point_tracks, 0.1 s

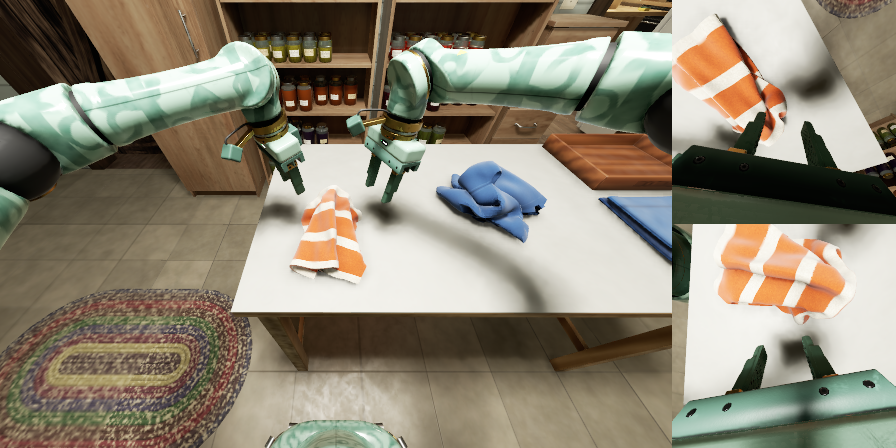R 92 -76 485, -14 71 69, -47 -66 58, 50. L -98 -95 501, 15 58 80, -61 -58 54, 50. Base. Head 0 49. Camera 430, 0 -66 -75
0: (396.1, 133.2, 0.402)
1: (387.6, 197.5, 0.465)
2: (368.6, 178.9, 0.505)
10: (271.0, 132.0, 0.405)
11: (283.6, 173.3, 0.520)
12: (299.6, 188.5, 0.482)
base: (0.000, 0.000, 0.000)
head: (0.002, 0.849)

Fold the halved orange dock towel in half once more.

0: (395.5, 137.6, 0.409)
1: (382.5, 200.3, 0.470)
2: (368.4, 180.5, 0.514)
10: (273.0, 135.2, 0.414)
11: (288.5, 174.4, 0.530)
12: (300.6, 190.9, 0.488)
